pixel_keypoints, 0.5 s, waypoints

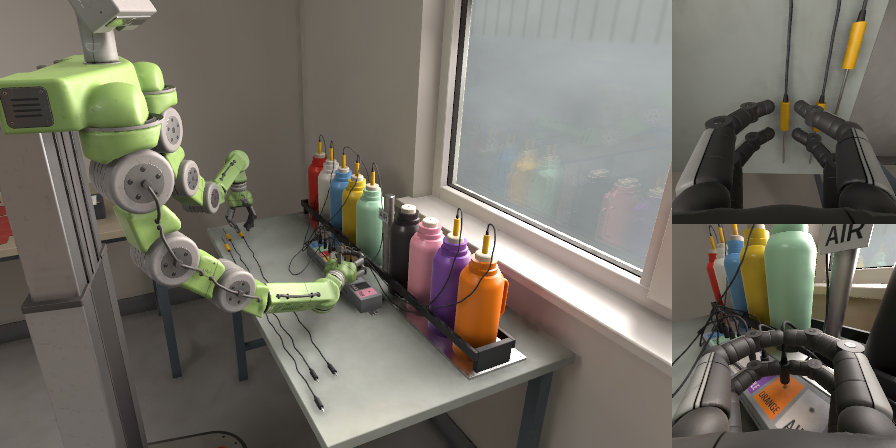R 49 101 1523, 33 -35 87, 94 13 -31, 0, tips 19 -6 130, 18 5 130, -18 10 129, -18 -10 129. L -357 11 1882, 1 92 39, -91 17 -39, 21, tips 19 18 147, 18 -18 146, -18 -19 146, -18 18 146. Base. Camera 791, -1 -92 -39

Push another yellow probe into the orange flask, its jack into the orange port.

R501579503511553502517554502t500520483i500469471m500470476r500529476 L403459500399504499412502501t500501500i500499500m500500500r500500500 B500500500
